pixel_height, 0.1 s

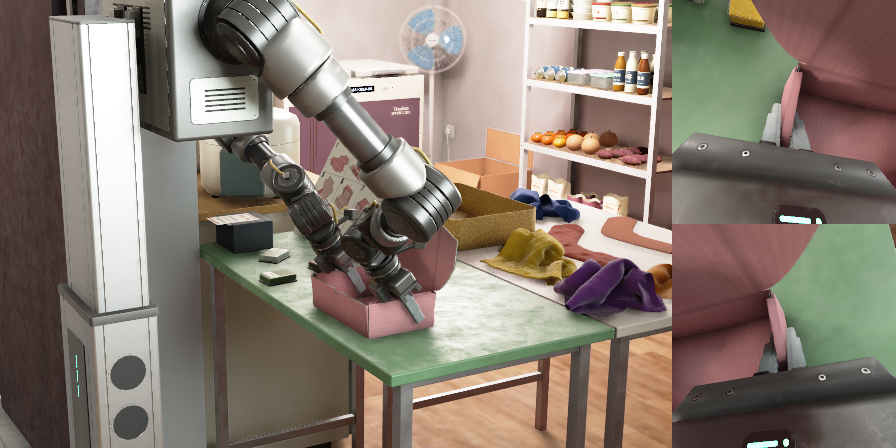R 155 676 1941, 49 83 27, 48 0 -88, 9. L 45 677 2137, 48 84 26, 48 0 -88, 10. Base. Camera 707, 0 24 97, 100 0 0

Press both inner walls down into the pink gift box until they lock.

R413320018502499497498 L356290018502501497499 B500500500
